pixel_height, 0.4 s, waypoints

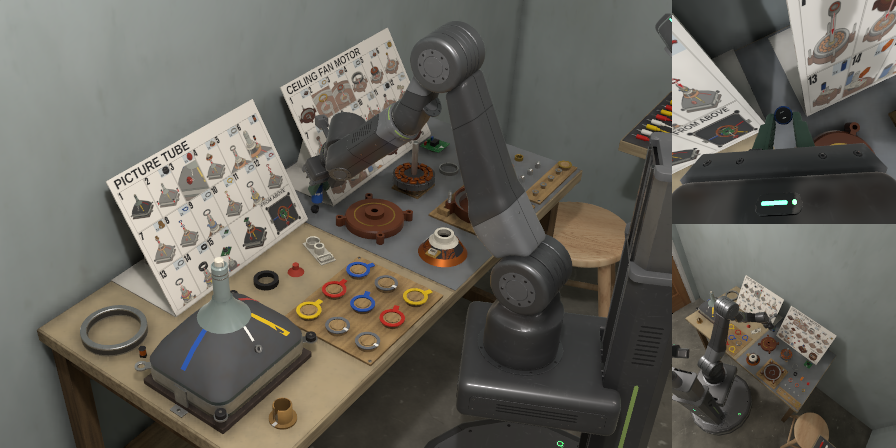R -39 1126 1723, -27 86 44, 85 0 52, 25. Base. Camera 1198, 0 58 81, 100 0 0

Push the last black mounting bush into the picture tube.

R303178067500499500496 B500500500
